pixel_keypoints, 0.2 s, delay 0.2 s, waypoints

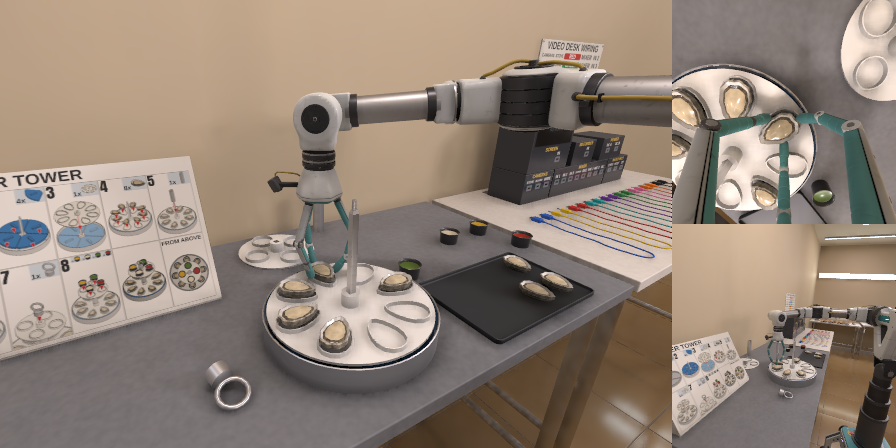R -32 86 737, -1 93 37, 53 -31 79, 45, tips 0 -29 199, 24 14 200, -25 15 200. Base. Camera 1253, 1 -92 -38

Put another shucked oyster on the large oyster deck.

R483479501473574497493552503t500499500i501500500m499500500 B500500499
